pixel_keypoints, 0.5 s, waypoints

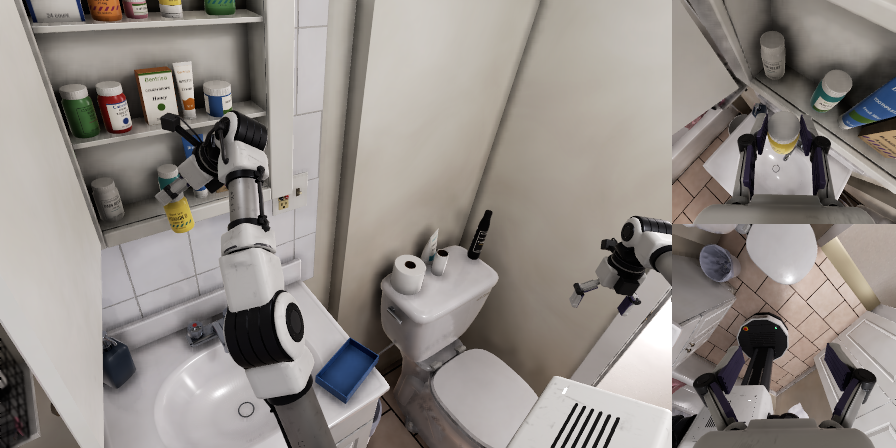R 606 196 941, -7 80 60, 98 16 -10, 96. L -319 -65 792, -74 36 56, 32 -54 78, 40. Camera 1867, 7 -80 -60

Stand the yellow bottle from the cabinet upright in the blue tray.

R783568500732617500784631500 L459484637418518588415539600
